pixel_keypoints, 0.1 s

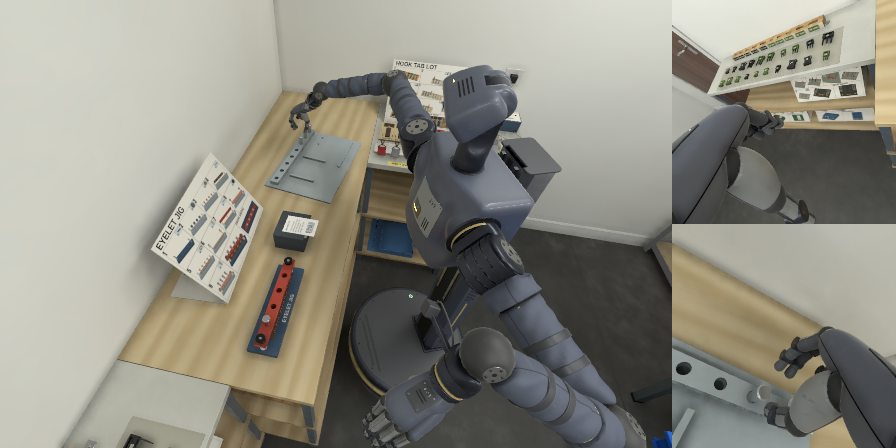R -162 -434 1527, -2 65 76, -90 -34 27, 36, tips 15 21 124, 24 73 126, 7 72 125, -10 41 66, -21 39 59. L 109 334 605, -2 65 76, 91 -31 29, 96, tips 15 12 123, 21 -106 124, 4 -106 125, -13 -107 122, -28 -104 102. Base. Camera 990, 2 -65 -76

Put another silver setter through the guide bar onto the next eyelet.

R462321503470360501457354504t500500500i500500500m500501500r500500499l500500500 L571748500 B500500500
